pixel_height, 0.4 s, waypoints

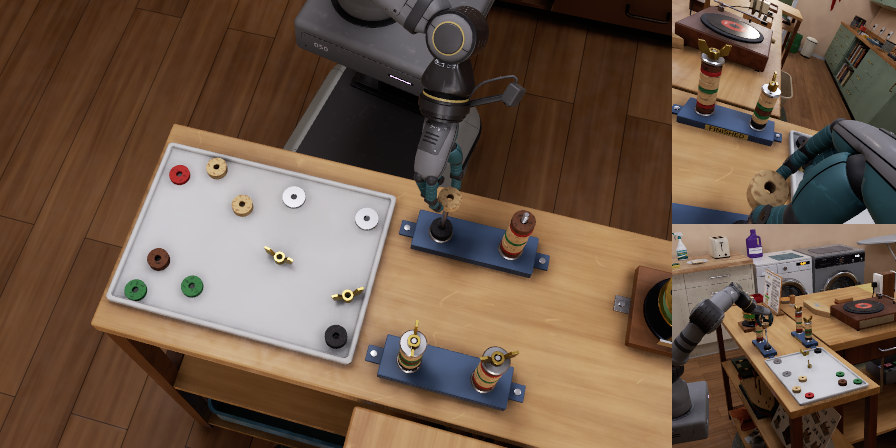R 129 966 467, 29 93 -22, -61 0 -79, 16, tips 13 20 104, 12 59 105, 5 37 56. Base. Camera 1107, -2 92 40, 100 2 0

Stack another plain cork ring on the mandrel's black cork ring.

R443205105500500500485t501506499i501494499m500500501 B500500500
